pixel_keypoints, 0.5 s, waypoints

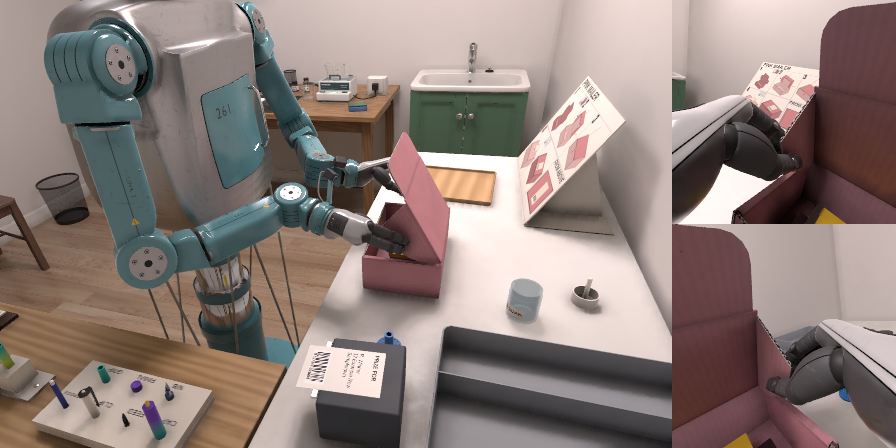R 118 34 793, 90 33 27, 22 19 -96, 0, tips 18 39 124, 21 57 126, 4 50 124. L 176 -76 976, 75 63 -22, -65 63 -41, 0, tips 18 -37 125, 22 -54 126, 5 -47 124. Base. Camera 553, -6 -86 -50

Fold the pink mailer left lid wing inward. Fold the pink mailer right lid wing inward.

R499513521558534512561537512t497506498i500492497m500500500 L532418516571462508576454507t496490496i498511496m500501500 B500500500
